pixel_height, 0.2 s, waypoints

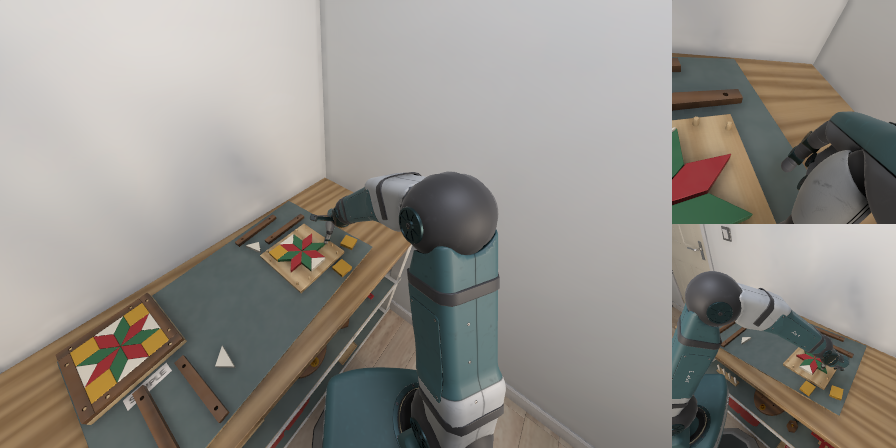R -32 601 553, -28 96 -5, 5 7 100, 41, tips 15 8 124, 15 85 125, 7 43 74. Base. Camera 680, 0 71 71, 100 0 0

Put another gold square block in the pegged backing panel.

R341232075508528516501t499500500i500500500m500500500 B500500500
